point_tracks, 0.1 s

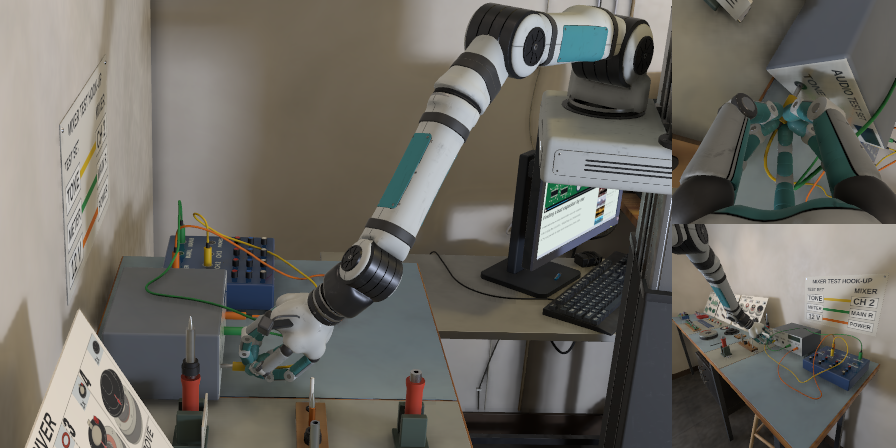R -121 207 1648, -68 57 47, 19 -48 85, 11, tips 0 -14 144, 10 -4 143, 7 10 143, -7 13 144, -12 -5 145. Camera 853, 5 -93 -36
0: (307.4, 319.1, 1.592)
1: (251.5, 367.3, 1.635)
2: (256.8, 355.0, 1.662)
3: (0.000, -0.014, 0.144)
4: (0.010, -0.004, 0.143)
5: (0.007, 0.010, 0.143)
6: (-0.007, 0.013, 0.144)
7: (-0.012, -0.005, 0.145)

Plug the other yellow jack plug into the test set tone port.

0: (301.5, 318.1, 1.591)
1: (246.6, 364.1, 1.639)
2: (250.0, 356.2, 1.656)
3: (0.000, -0.013, 0.144)
4: (0.009, -0.003, 0.142)
5: (0.007, 0.009, 0.143)
6: (-0.006, 0.009, 0.142)
7: (-0.010, -0.003, 0.142)
